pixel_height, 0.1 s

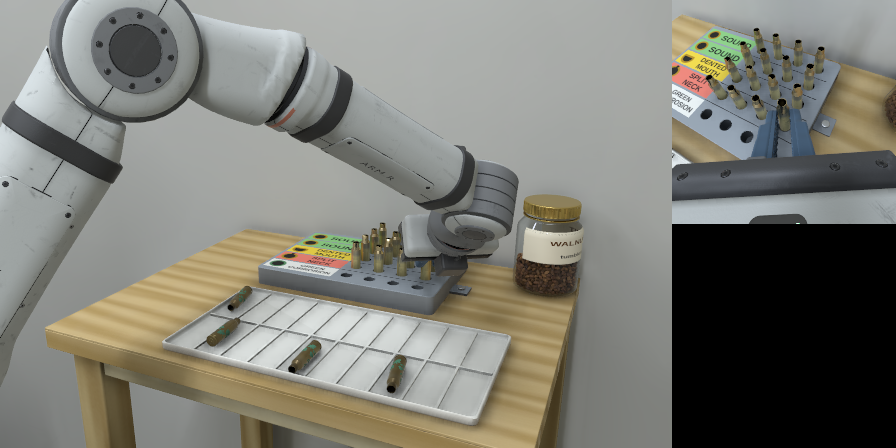R 127 294 809, -10 57 81, 99 0 12, 12. Camera 355, 0 29 96, 100 0 0

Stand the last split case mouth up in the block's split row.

R428260056500500500497
